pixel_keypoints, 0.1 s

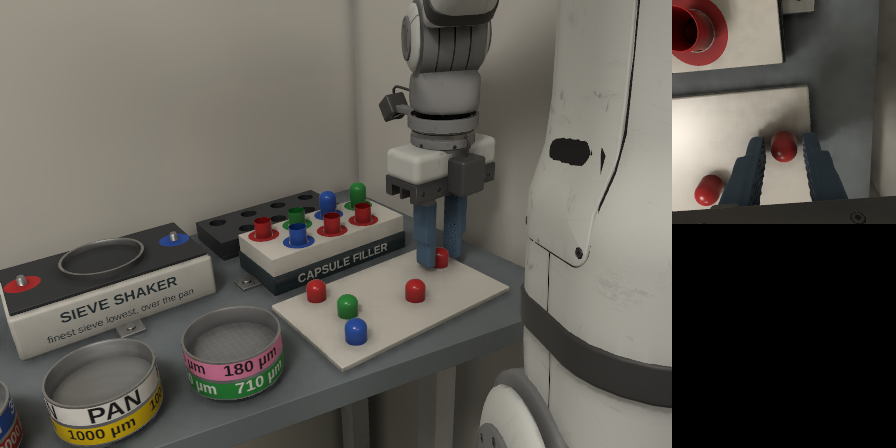R 114 28 612, 5 91 40, 83 -26 50, 29. Camera 305, -5 -91 -41

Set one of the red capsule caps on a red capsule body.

R604383503
